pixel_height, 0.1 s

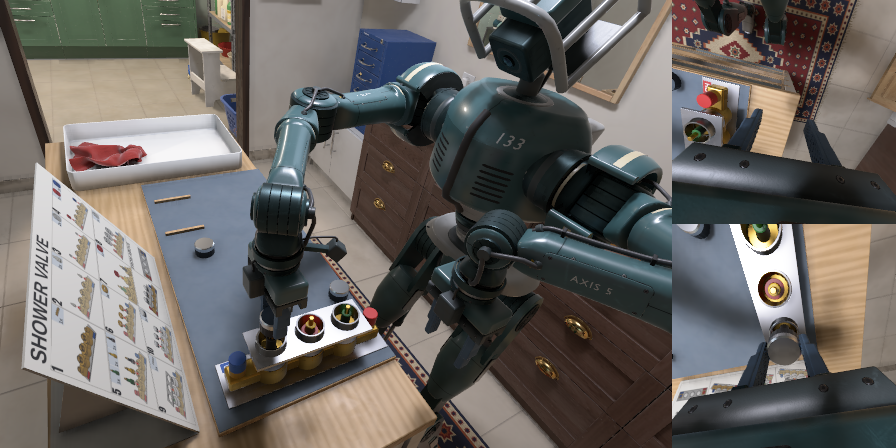R -31 501 412, 0 100 0, 49 0 -87, 42. L 241 493 389, 1 100 1, 49 0 -87, 59. Base. Camera 649, 8 59 80, 99 -13 0

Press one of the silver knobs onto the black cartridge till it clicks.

R272319145500500500491 B500500500
